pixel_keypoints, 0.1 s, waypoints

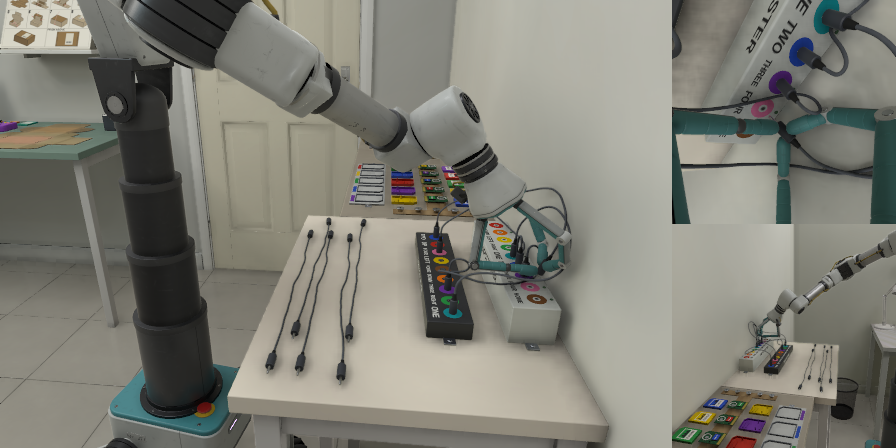R 326 85 720, 58 79 20, 81 -55 -22, 10, tips 0 -13 166, 9 4 167, -10 5 166. Base. Camera 426, 0 -93 -38

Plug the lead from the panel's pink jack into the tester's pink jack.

R669498507703595506714585509t500507496i489495494m509495495 B500499500
